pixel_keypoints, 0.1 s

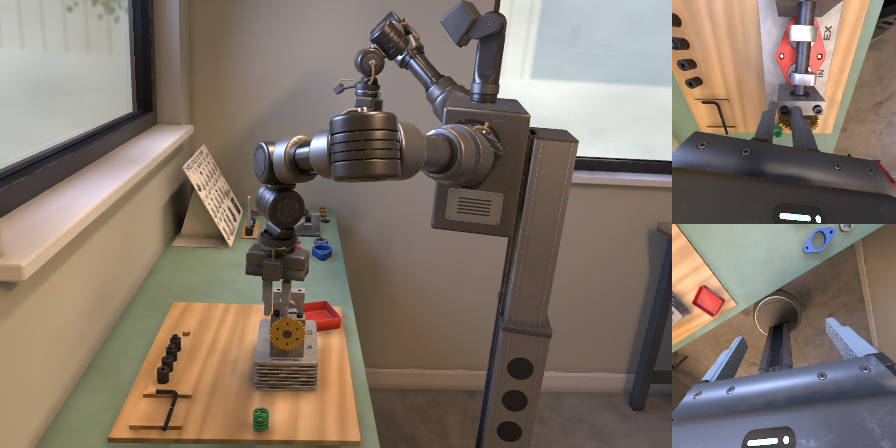R 76 -232 1614, -6 95 30, 22 -28 94, 110. L -114 163 1118, -6 95 30, 98 11 -14, 22. Base. Camera 1533, 6 -95 -30

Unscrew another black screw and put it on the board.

R529308500 L442538500445626502435624498 B500500500
